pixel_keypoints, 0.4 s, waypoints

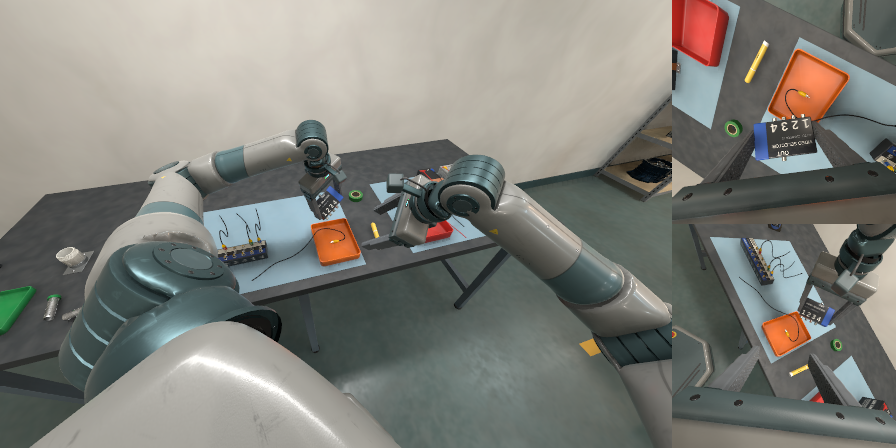R 94 8 551, -38 23 90, 35 -86 37, 90. L -25 -67 741, 12 48 87, -61 73 -32, 100. Camera 634, 0 -70 -72

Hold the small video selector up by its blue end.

R569484500 L490441447481493460513473425
